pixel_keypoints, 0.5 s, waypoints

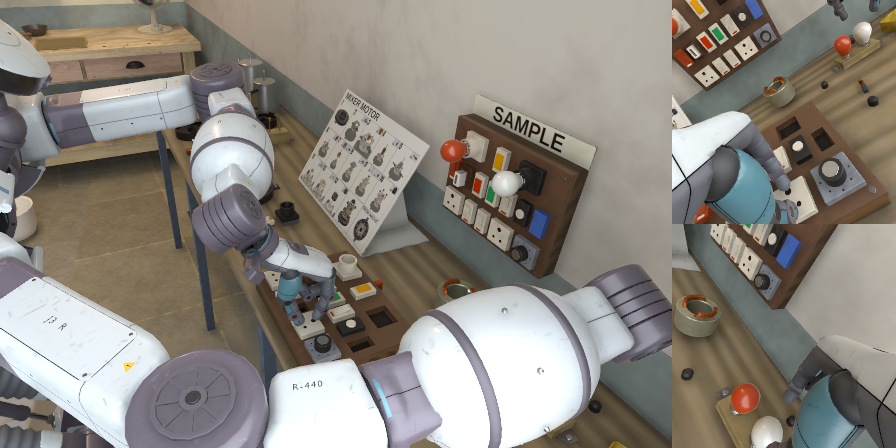R 350 223 733, -4 84 55, 56 -44 70, 32, tips 21 21 153, 21 94 155, 9 54 93. L -51 162 880, -2 84 54, -89 23 -40, 3, tips 21 -41 153, 24 -76 155, 8 -54 93. Camera 686, 4 -84 -54

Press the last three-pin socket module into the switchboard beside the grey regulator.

R757633501727738501735704501t500500500i500500500m500501500 L471564510463646508479638512t500507501i499497500m500500500
